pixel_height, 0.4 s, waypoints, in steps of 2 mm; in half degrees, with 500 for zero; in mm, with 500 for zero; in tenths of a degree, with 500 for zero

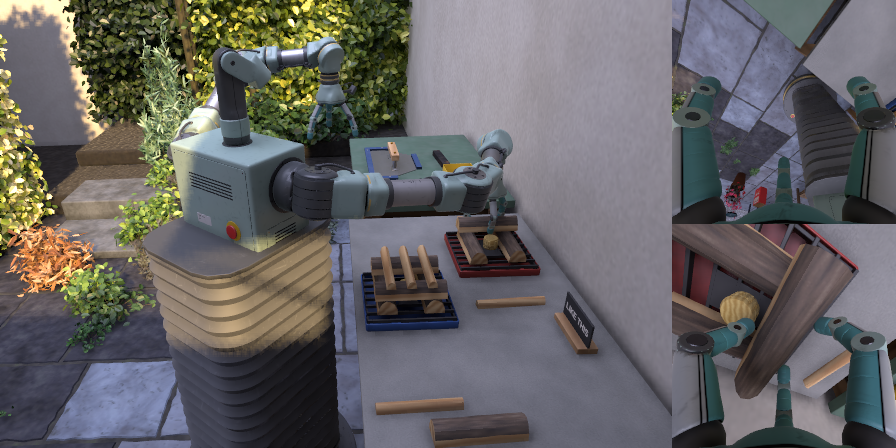R 421 694 1327, 0 100 0, 0 0 100, 76, tips 0 -45 146, 40 23 147, -40 23 147. L -31 472 1576, 0 100 0, 91 0 -40, 142, tips 0 82 147, 71 -41 147, -71 -41 147. Base. Camera 1624, -2 46 89, 100 4 0

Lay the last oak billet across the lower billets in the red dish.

R489204515500499500503t500497500i501501500m499501500 L330129576 B500500500
